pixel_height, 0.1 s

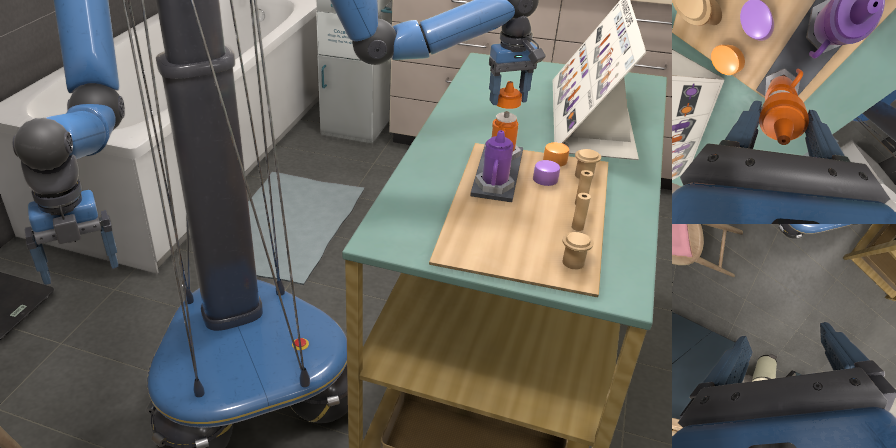R -430 705 889, 0 100 0, 93 0 37, 94. L 383 712 1496, 1 100 0, -99 1 -16, 60. Base. Camera 886, -1 58 82, 100 2 0

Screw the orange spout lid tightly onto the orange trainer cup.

R078265181 L507103154500495500496 B500500500
